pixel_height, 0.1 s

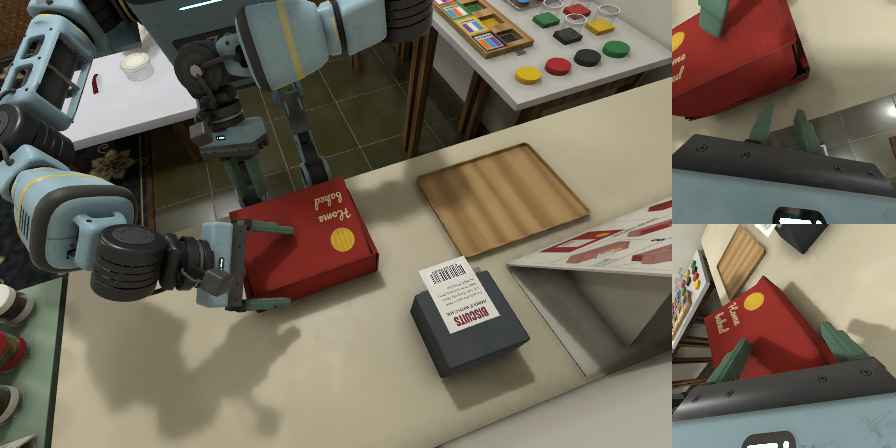R -120 481 235, 73 64 26, -7 44 -90, 99. L -191 482 390, 14 90 -42, -94 25 22, 30. Base. Camera 568, -6 84 54, 100 8 0

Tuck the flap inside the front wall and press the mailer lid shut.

R285269055492496508499 L250189085500500500500
